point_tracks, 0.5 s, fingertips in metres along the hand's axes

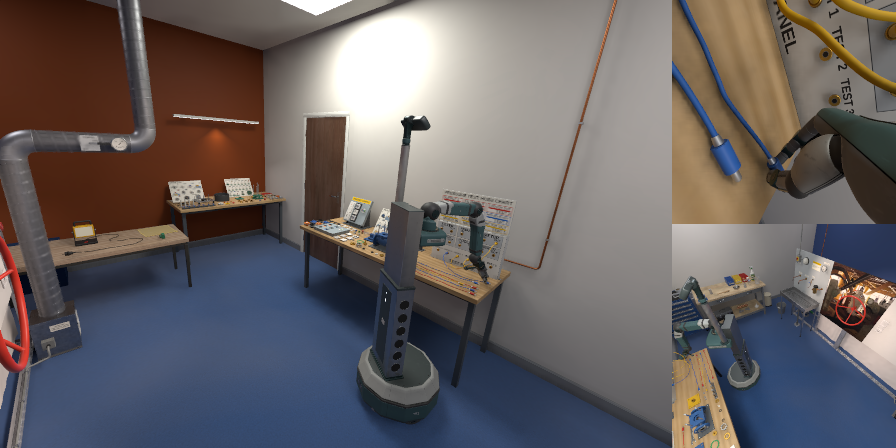R 1074 413 2003, 32 95 -3, 61 -18 77, 2, tips 15 34 124, 16 60 125, 6 44 72. Base. Camera 1711, 5 -96 -28
0: (479.4, 264.7, 2.008)
1: (484.8, 281.2, 1.995)
2: (485.4, 280.2, 2.012)
3 thumb: (0.015, 0.034, 0.124)
4 index: (0.016, 0.060, 0.125)
5 middle: (0.006, 0.044, 0.072)
base: (0.000, 0.000, 0.000)

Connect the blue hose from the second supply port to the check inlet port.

0: (480.1, 261.3, 2.000)
1: (485.5, 277.8, 1.988)
2: (486.0, 276.9, 2.004)
3 thumb: (0.016, 0.042, 0.122)
4 index: (0.017, 0.052, 0.122)
5 middle: (0.006, 0.044, 0.066)
